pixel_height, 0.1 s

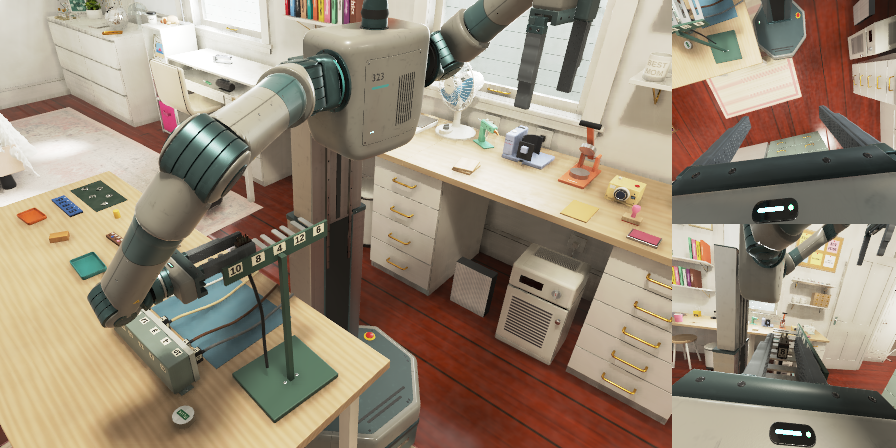R -187 564 798, 74 0 67, 67 0 -74, 39. L 361 259 821, 0 100 0, 76 0 65, 128. Base. Camera 979, 0 54 84, 100 0 0

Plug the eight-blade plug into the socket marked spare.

R244246406499500500500 L544091719 B500500500
